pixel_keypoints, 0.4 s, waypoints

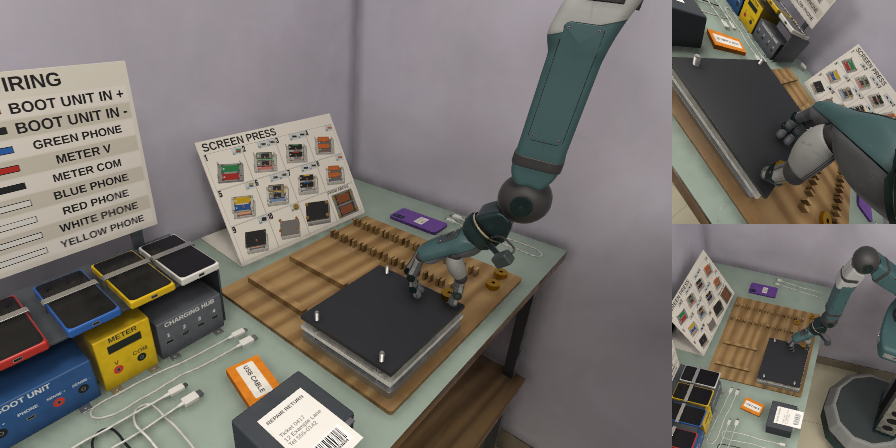R 177 126 796, 0 88 48, -89 -21 40, 47, tips 16 12 125, 24 75 125, 7 74 125. Base. Camera 563, 1 -89 -46

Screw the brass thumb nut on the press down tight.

R594507529603597529573584524t498511499m500500500
